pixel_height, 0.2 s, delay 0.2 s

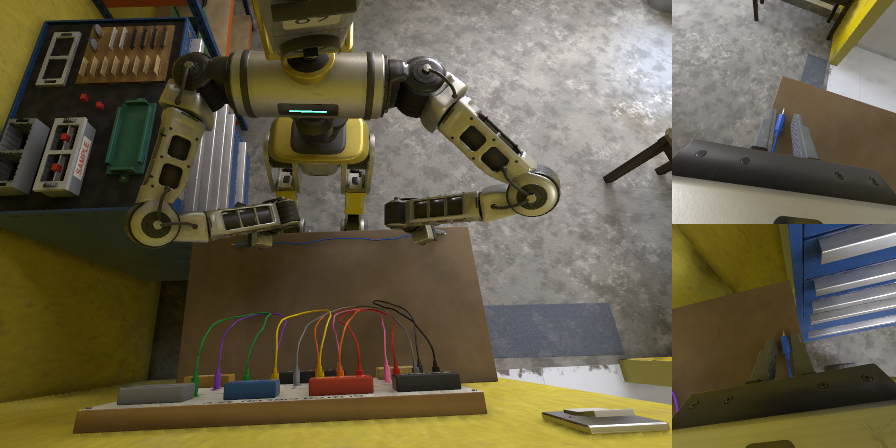R -268 892 303, -71 71 -4, -6 0 100, 21. L 295 891 330, 70 71 10, 14 0 -99, 22. Base. Camera 952, 0 93 36, 100 0 0

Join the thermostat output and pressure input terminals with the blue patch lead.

R242240033500500500500 L436230033500507500500 B500500500
